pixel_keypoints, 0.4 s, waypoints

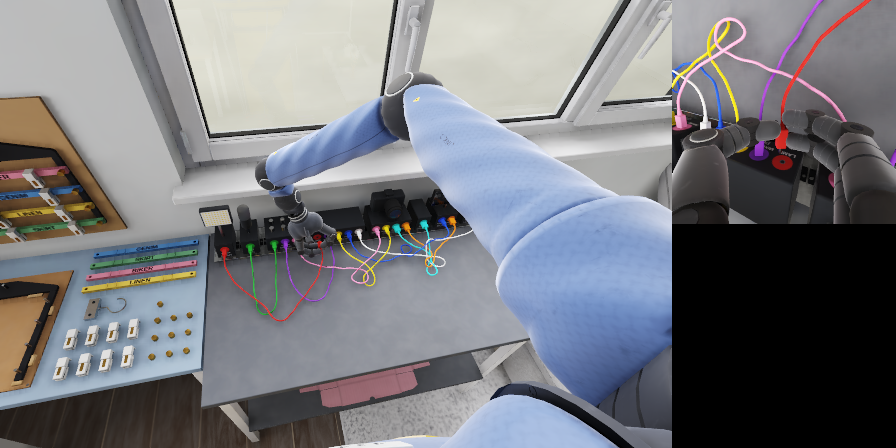R -53 86 1133, 33 61 72, -92 38 10, 3, tips 0 -15 158, 15 7 161, -15 13 161. Base. Head -16 49. Camera 960, 4 -66 -75

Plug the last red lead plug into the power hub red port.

R469500513484531513481532512t500516490i500486491m500487493 B500500500
